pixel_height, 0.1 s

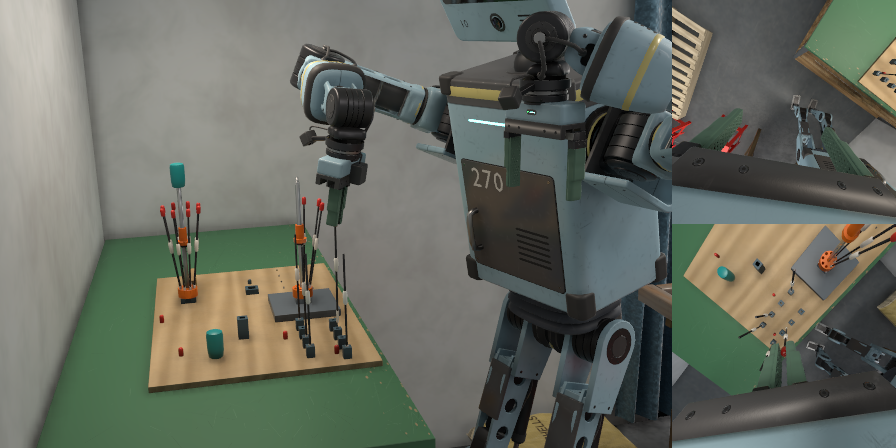R -16 363 1441, -16 98 8, 42 -1 91, 8. L 288 247 1132, 0 100 0, -50 0 86, 110. Base. Camera 625, -1 25 97, 100 4 0

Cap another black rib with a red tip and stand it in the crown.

R325206272505505505492 L541184378 B500500500
